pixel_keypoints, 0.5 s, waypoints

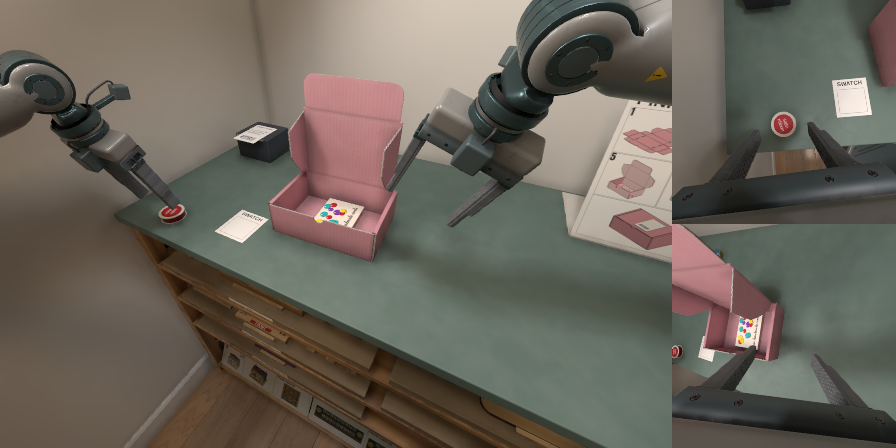R 143 -39 462, -20 45 87, 86 51 -7, 102. L -390 -60 618, 13 54 83, 91 26 -32, 86. Base. Head 12 40. Camera 424, 0 -76 -65

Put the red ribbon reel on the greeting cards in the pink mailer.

R631388500 L300426587 B500500500
